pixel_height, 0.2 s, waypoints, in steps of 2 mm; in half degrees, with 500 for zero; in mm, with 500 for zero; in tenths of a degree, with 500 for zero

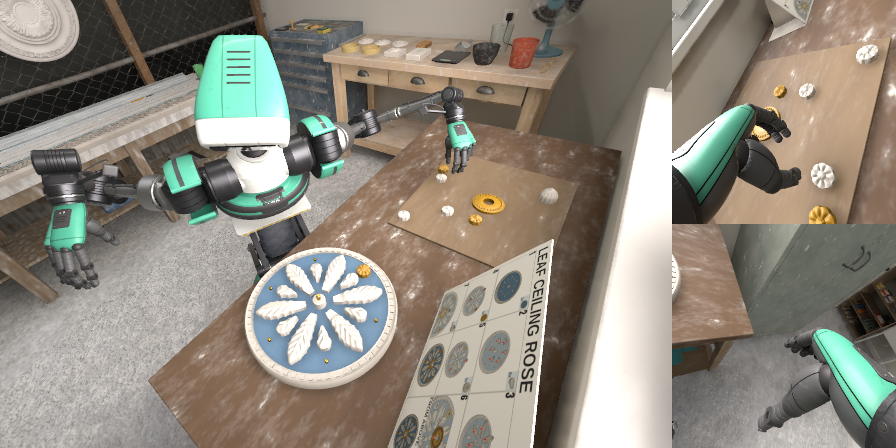R -566 466 437, 1 100 2, 10 2 -99, 96, tips 15 -12 123, 21 106 124, 4 107 126, -12 107 121, -28 104 102. L 337 596 892, -1 100 0, -16 0 99, 45, tips 15 -17 124, 24 -77 126, 7 -77 125, -10 -40 66, -21 -39 60. Base. Camera 1486, -7 68 73, 99 10 0

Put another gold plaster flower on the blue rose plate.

R102260510t500500500i500500500m500500500r500500500l500499500 L448157443501503500501t500500500i500500500m500500500r500500500l500500500 B500500500
